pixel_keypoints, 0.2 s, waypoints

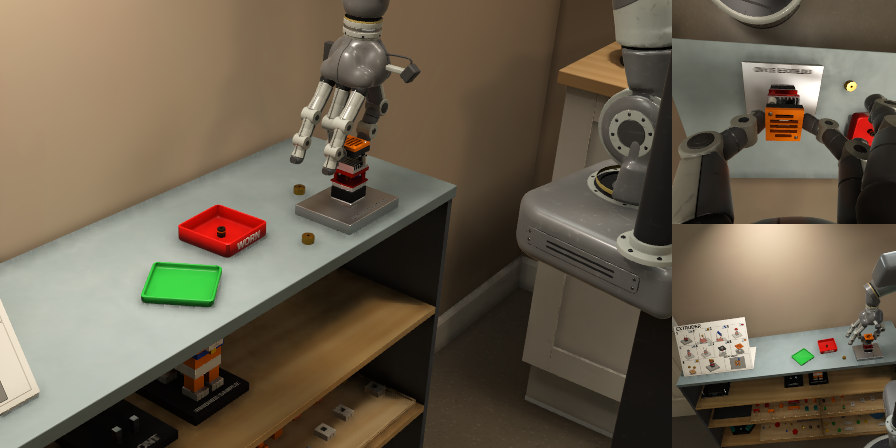R 25 -129 1665, -8 90 43, -59 30 -75, 38, tips 0 -32 176, 30 100 173, 0 29 178, -30 101 174. Camera 757, 6 -89 -45

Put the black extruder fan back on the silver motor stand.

R522275501523378498507388505t500504499i500500500m500492498r500500500
